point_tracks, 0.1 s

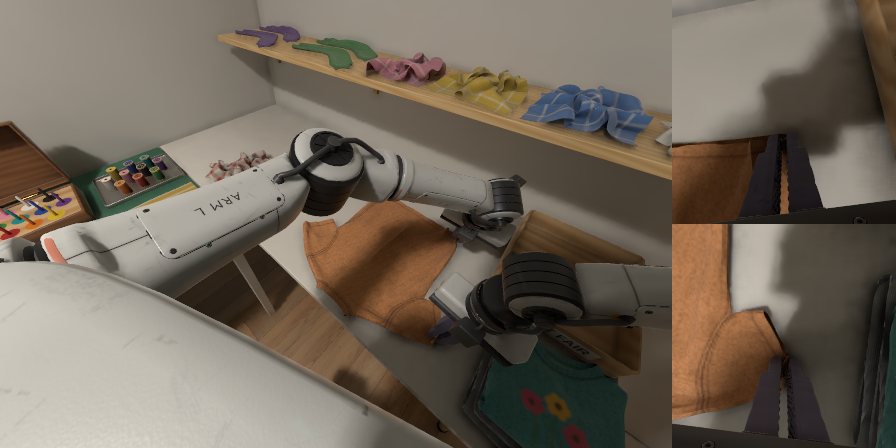R 207 224 451, -5 60 80, 66 62 -42, 8. L 335 33 610, 26 27 93, 75 55 -37, 7. Base. Head 24 49. Camera 1281, 0 -65 -76
0: (469.6, 318.7, 0.355)
1: (431.9, 328.5, 0.456)
2: (443.7, 340.0, 0.445)
10: (471.4, 223.3, 0.499)
11: (462.9, 238.0, 0.605)
12: (453.4, 232.4, 0.615)
base: (0.000, 0.000, 0.000)
head: (0.418, 0.860)

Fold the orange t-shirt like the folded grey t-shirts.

0: (468.5, 318.6, 0.358)
1: (431.9, 329.0, 0.459)
2: (442.4, 339.2, 0.448)
10: (470.4, 223.6, 0.502)
11: (461.0, 237.8, 0.609)
12: (452.6, 232.8, 0.618)
